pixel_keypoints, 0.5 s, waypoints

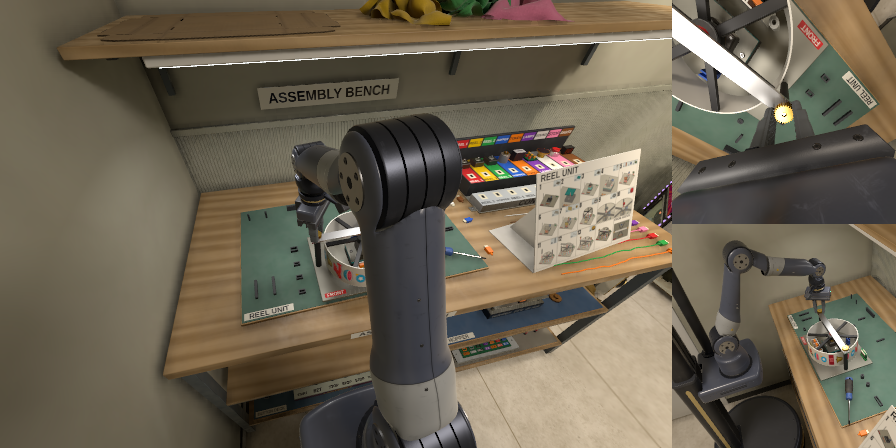R -51 26 730, 0 72 70, -31 66 -68, 25. Base. Camera 688, 0 -72 -70

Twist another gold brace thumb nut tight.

R477461501485503505474525496 B500500500
